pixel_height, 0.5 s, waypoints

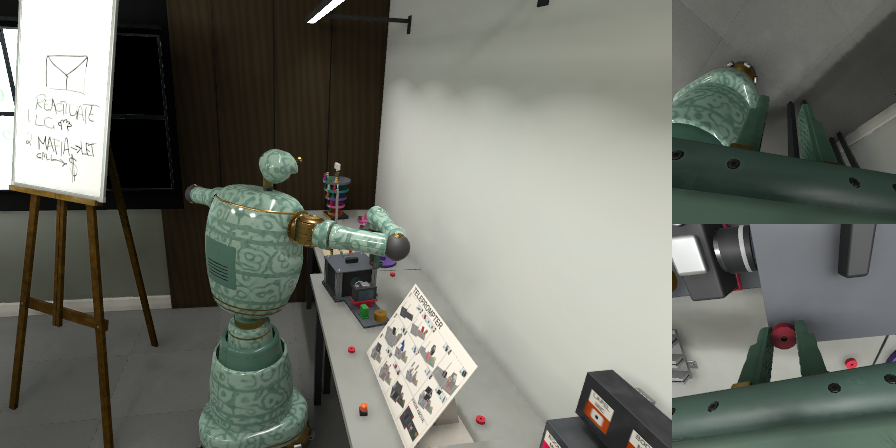R 193 765 1617, 0 100 0, -45 0 89, 24. L -375 866 1984, -1 100 -1, 77 1 64, 32. Base. Camera 919, 1 35 94, 100 -4 0

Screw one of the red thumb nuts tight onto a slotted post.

R373262154500563500489 L255245053500500500500 B500500500
